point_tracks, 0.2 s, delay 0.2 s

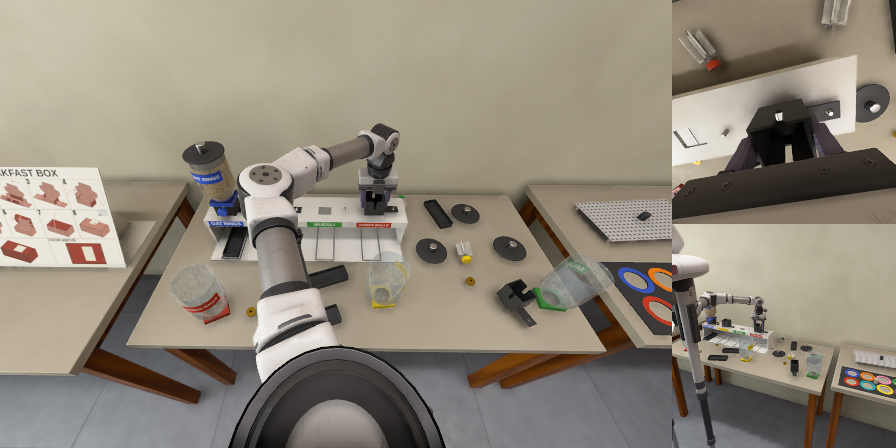R 122 -67 819, 0 68 74, 100 1 -1, 61. Base. Head 1 49. Camera 736, 0 -66 -75
0: (377.5, 171.6, 0.731)
1: (360.4, 202.3, 0.820)
2: (385.6, 202.4, 0.819)
base: (0.000, 0.000, 0.000)
head: (0.009, 0.848)

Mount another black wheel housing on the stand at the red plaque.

0: (378.5, 173.7, 0.737)
1: (361.8, 203.8, 0.826)
2: (385.7, 204.0, 0.826)
